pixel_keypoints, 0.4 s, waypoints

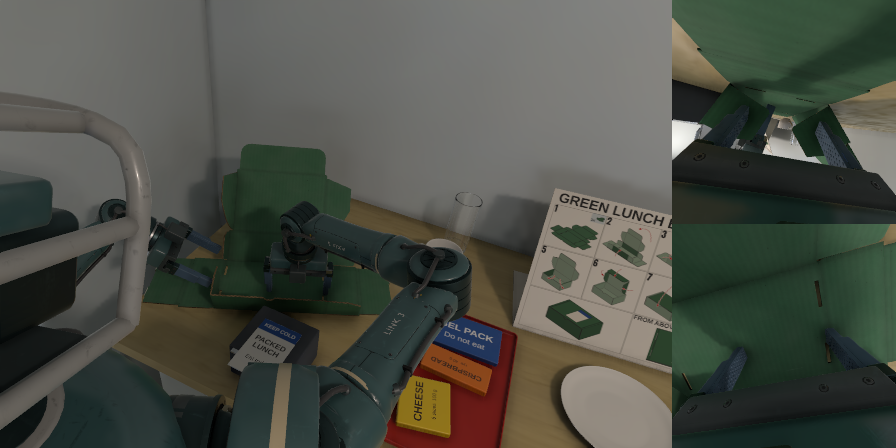R -83 136 989, -9 67 74, 100 7 6, 110. L -268 85 978, 80 47 38, -3 -60 80, 94. Base. Camera 719, 9 -80 -59

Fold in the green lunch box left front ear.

R465551511432599509494604509 L315485484377496486365551467 B500500500
